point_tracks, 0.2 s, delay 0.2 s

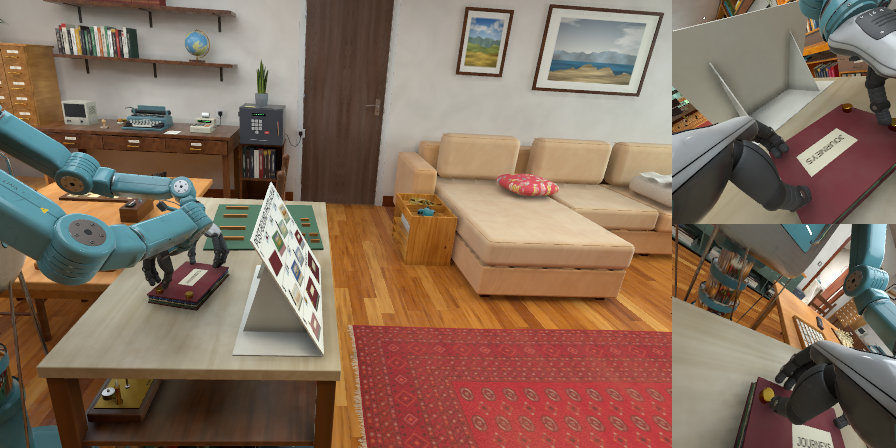R -441 148 1061, -10 92 38, -86 -28 43, 20, tips 13 34 123, 22 68 125, 4 70 125. L -371 106 1195, -10 100 1, -95 -10 29, 57, tips 20 -12 124, 21 -83 125, 5 -85 125. Base. Camera 1388, 6 -93 -36
0: (156.8, 238.6, 1.015)
1: (165.0, 284.5, 1.052)
2: (154.2, 279.1, 1.070)
3: (0.013, 0.034, 0.123)
4: (0.022, 0.068, 0.125)
5: (0.004, 0.070, 0.125)
10: (207.9, 218.3, 1.194)
11: (192.3, 258.9, 1.206)
12: (215.9, 262.2, 1.184)
13: (0.020, -0.012, 0.124)
14: (0.021, -0.083, 0.125)
15: (0.005, -0.085, 0.125)
base: (0.000, 0.000, 0.000)

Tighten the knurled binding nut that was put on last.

0: (156.2, 233.7, 1.009)
1: (166.9, 281.3, 1.042)
2: (151.1, 273.7, 1.067)
3: (0.015, 0.020, 0.124)
4: (0.022, 0.072, 0.126)
5: (0.004, 0.072, 0.126)
10: (207.7, 220.6, 1.197)
11: (191.6, 260.8, 1.211)
12: (215.6, 264.5, 1.188)
13: (0.015, -0.010, 0.124)
14: (0.021, -0.084, 0.125)
15: (0.004, -0.083, 0.125)
